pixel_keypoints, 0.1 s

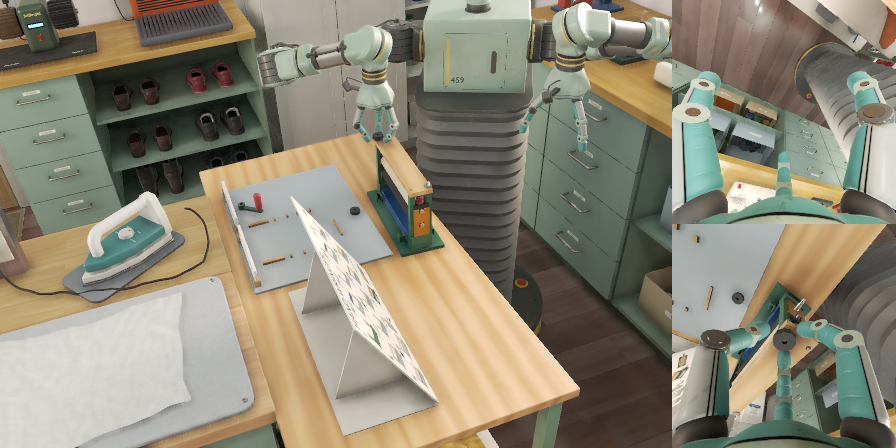R 106 -229 1620, 9 80 59, 93 -27 23, 37, tips 0 -27 146, 23 13 146, -23 13 146. L 511 -216 1435, 9 80 59, -97 -7 23, 142, tips 0 82 147, 71 -41 147, -71 -41 147. Base. Camera 1875, -9 -80 -59

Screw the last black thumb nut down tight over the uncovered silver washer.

R538296497528365496551356497t500501500i500500500m501500500 L729284500 B500500500
